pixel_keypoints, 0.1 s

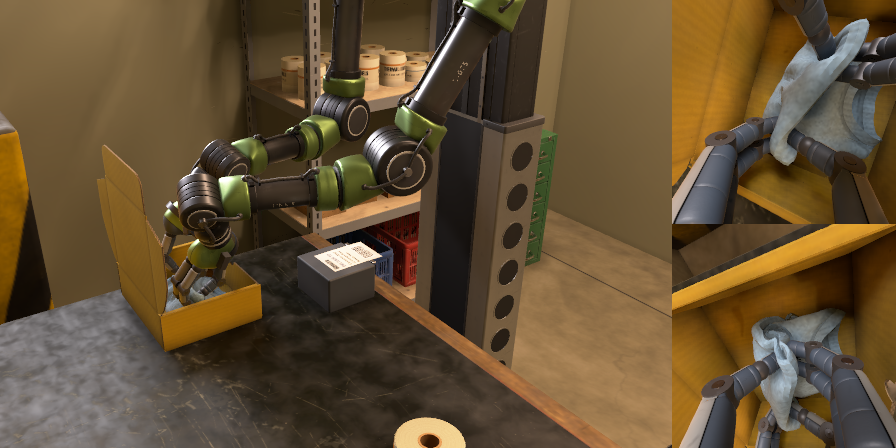R -297 101 1409, -8 96 26, 92 -3 39, 3, tips 0 -9 142, 12 11 145, -12 11 145. L -267 139 1329, -40 80 44, 68 -7 73, 1, tips 0 8 141, 12 -10 144, -12 -9 144. Base. Camera 1612, 0 -90 -44

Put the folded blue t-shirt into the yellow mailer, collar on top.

R348479496342568497351567495t500523487i500479490m500480490 L376526496359601495351603498t500477486i500519490m500518491
